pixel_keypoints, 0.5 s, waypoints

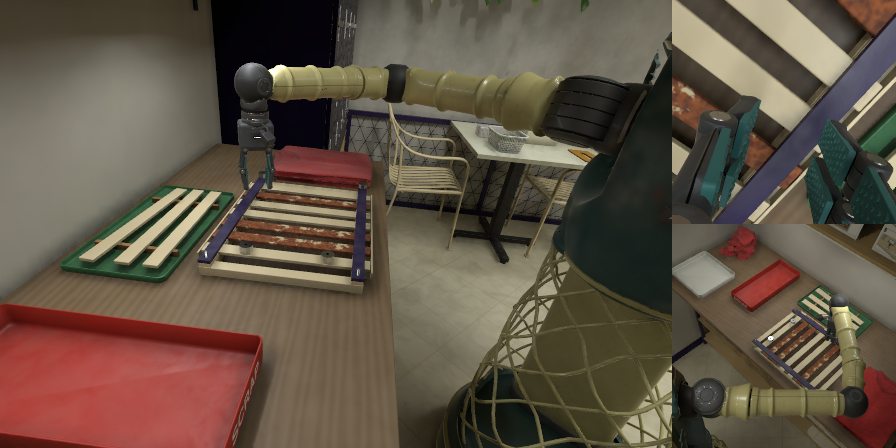R -202 -114 910, -8 87 49, -95 8 -29, 46. Base. Camera 457, 8 -87 -49

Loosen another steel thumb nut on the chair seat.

R425347648437410622417405657 B500500500
